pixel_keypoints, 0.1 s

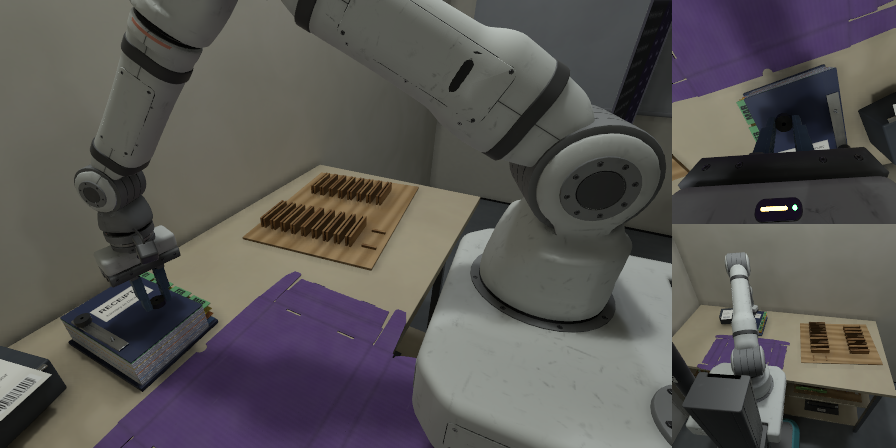R -321 132 633, 3 86 51, -68 39 -62, 23. Base. Camera 535, -3 -86 -51

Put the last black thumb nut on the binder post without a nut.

R265543442296624438284635456 B500500500
